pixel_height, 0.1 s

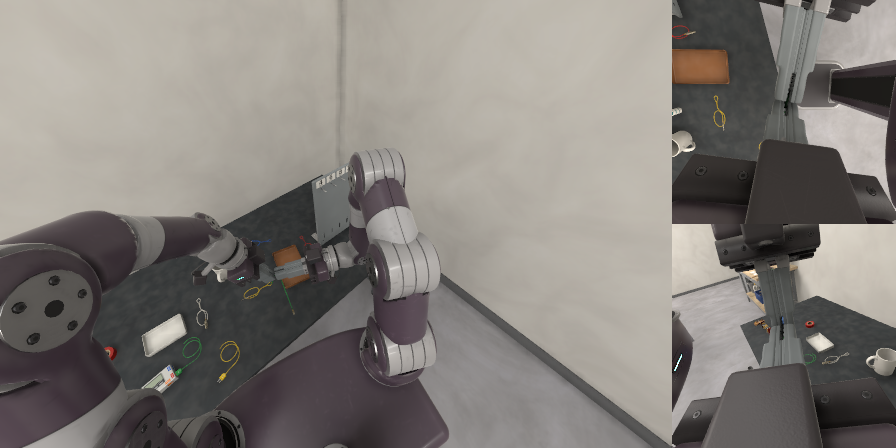R -148 533 290, -96 6 -28, -28 0 96, 3. L -178 534 281, 35 93 10, 29 0 -96, 3. Base. Camera 1028, 0 76 65, 100 0 0

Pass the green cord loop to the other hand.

R279272495500500500497 L267275494500500500497 B500500500
